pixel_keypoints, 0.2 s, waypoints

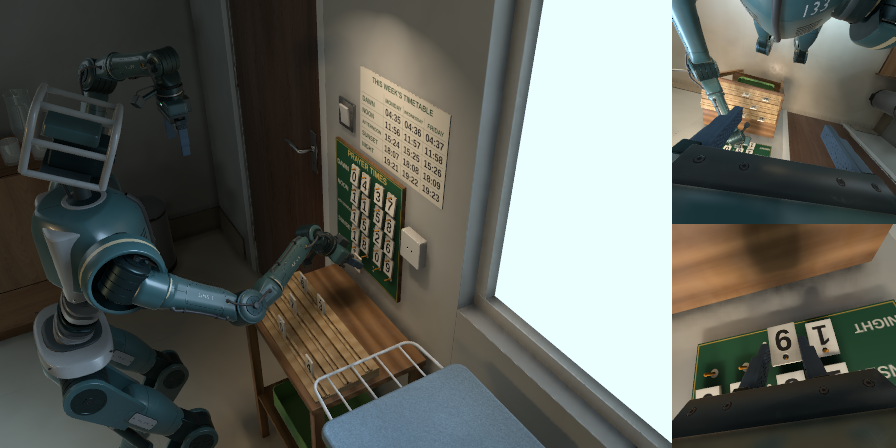R 57 113 1835, 64 39 67, -48 -48 74, 39. L -403 -210 1537, 2 83 55, -50 -47 73, 110. Camera 1930, -2 -83 -55

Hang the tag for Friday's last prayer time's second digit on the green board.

R494531501524559503516547499
